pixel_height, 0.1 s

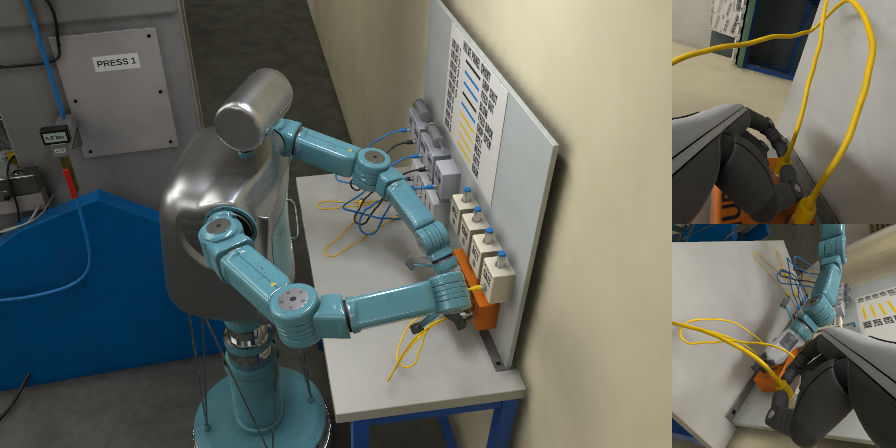R 236 1000 963, 40 91 6, -14 0 99, 3, tips 17 34 106, 18 58 107, 6 45 63. L 299 1178 1137, 48 88 2, -5 0 100, 1, tips 18 -35 106, 22 -57 107, 7 -45 63. Base. Camera 1245, -1 61 79, 100 2 0

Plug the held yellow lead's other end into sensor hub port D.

R457318244500500500498t500507497i501493496m500500500 L464317069500500500499t500501500i497499500m500500500 B500500500
